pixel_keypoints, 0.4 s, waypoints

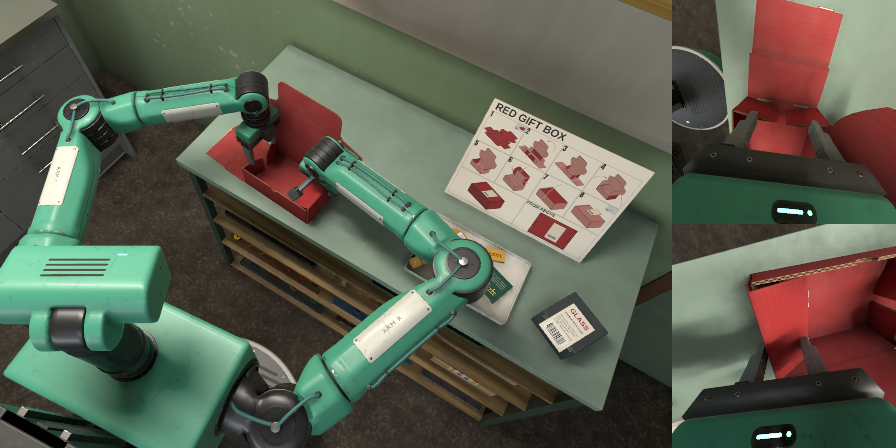R -35 -100 1176, -6 19 98, -81 -58 7, 48. L -195 -197 1198, -5 46 89, 58 -71 40, 76. Base. Camera 1060, 5 -46 -88

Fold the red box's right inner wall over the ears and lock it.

R478429526497451521479433527 L420347510436376507415407510 B500500500
